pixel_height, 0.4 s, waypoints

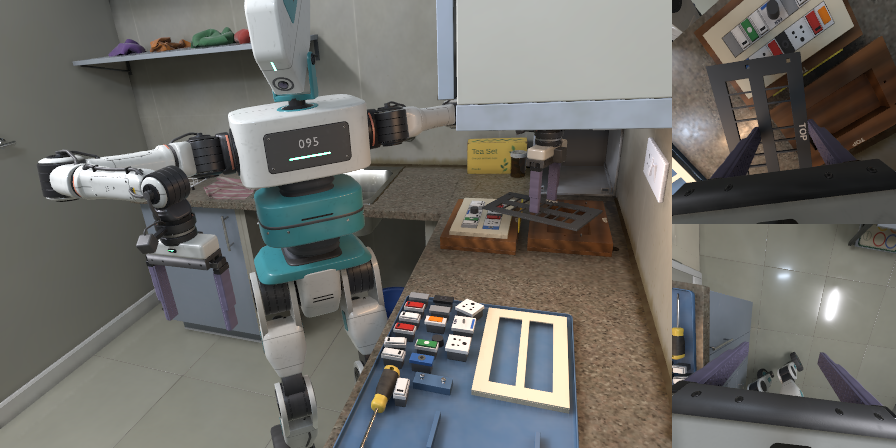R -309 489 763, 0 100 0, -93 0 38, 128. L 516 529 1238, -1 100 -1, 74 1 67, 86. Base. Camera 666, -4 39 92, 99 11 0

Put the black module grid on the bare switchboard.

R199316177 L564193137500569499490 B500500500
